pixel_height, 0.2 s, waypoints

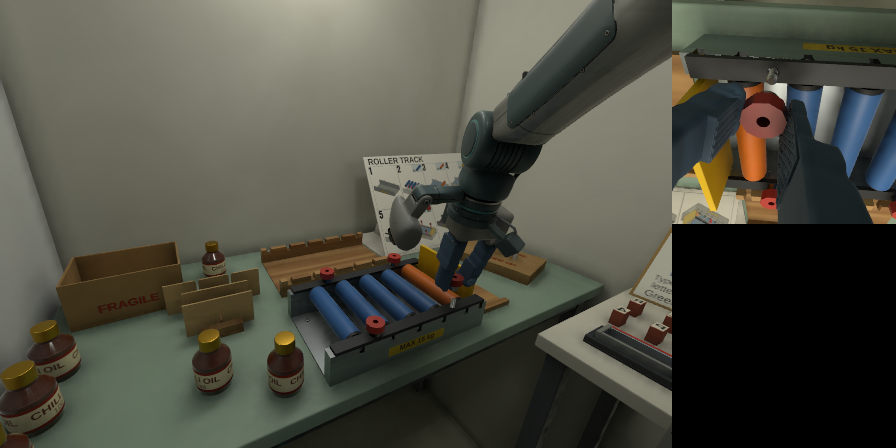R 200 270 462, -5 97 23, -98 0 -22, 29. Base. Camera 377, 1 34 94, 100 -3 0

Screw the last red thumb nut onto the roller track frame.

R446285099500500501489 B500500500
